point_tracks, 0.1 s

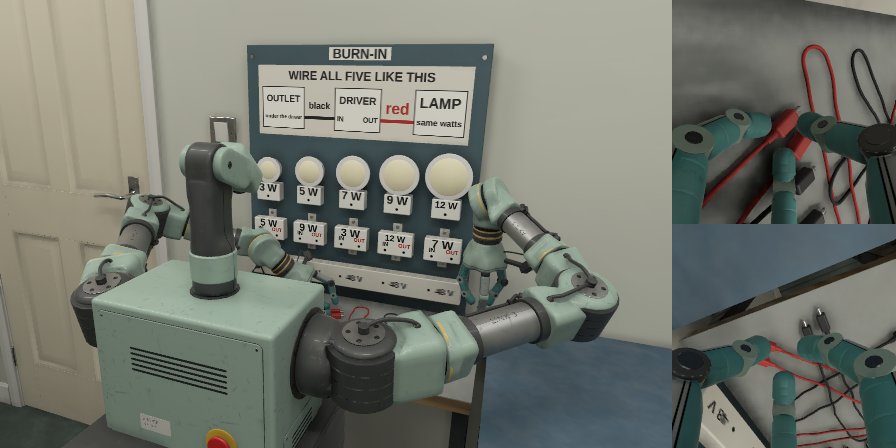R 318 170 1049, 3 92 38, -95 14 -26, 24, tips 0 -20 147, 17 10 147, -17 10 147. L -20 214 1258, 70 66 26, 71 -69 -13, 24, tips 0 20 146, 17 -10 146, -18 -10 147. Base. Camera 583, 2 -96 -28
0: (484.7, 251.2, 1.003)
1: (488.3, 298.7, 1.054)
2: (471.0, 302.3, 1.043)
3: (0.000, -0.020, 0.147)
4: (0.017, 0.010, 0.147)
5: (-0.017, 0.010, 0.147)
10: (294.4, 275.5, 1.227)
11: (333.3, 298.7, 1.255)
12: (321.5, 310.0, 1.261)
13: (0.000, 0.020, 0.146)
14: (0.017, -0.010, 0.146)
15: (-0.018, -0.010, 0.147)
base: (0.000, 0.000, 0.000)

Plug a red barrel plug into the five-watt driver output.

0: (484.6, 251.2, 1.003)
1: (488.3, 298.7, 1.055)
2: (470.9, 302.3, 1.043)
10: (294.2, 273.4, 1.225)
11: (333.2, 296.6, 1.254)
12: (321.2, 308.0, 1.260)
13: (0.000, 0.020, 0.147)
